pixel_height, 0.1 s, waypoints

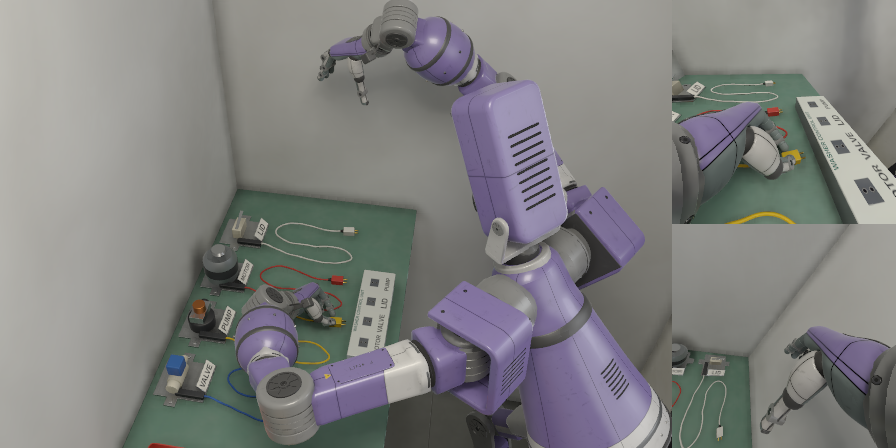R 14 767 1245, -7 99 10, -75 -12 66, 96, tips 15 -12 123, 21 106 124, 4 106 125, -13 107 122. L -14 1187 963, 58 82 -3, -6 0 -100, 1, tips 18 -35 122, 16 -60 124, 6 -44 73, -10 -40 65. Base. Camera 1208, 0 68 73, 100 0 0

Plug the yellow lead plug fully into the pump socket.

R342086440499500500500 L330319013499501500516t496511503i499489502m500500501r500500501 B500500500
